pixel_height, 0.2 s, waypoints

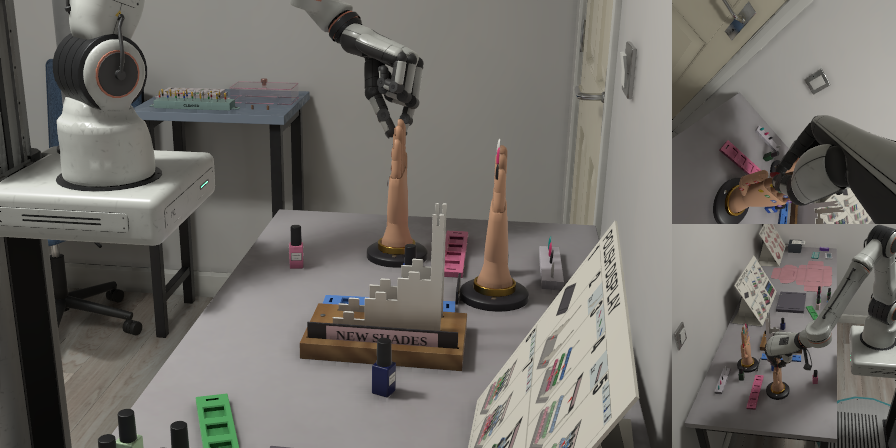R 108 397 1664, 5 93 -36, 97 -13 -22, 0, tips 21 56 176, 23 75 178, 9 63 89, -14 60 80, -31 59 73. Base. Camera 627, 0 33 94, 100 1 0

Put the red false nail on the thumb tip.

R395127228500500500500t501510496i502489496m500500500r500500500l501500500 B500500500
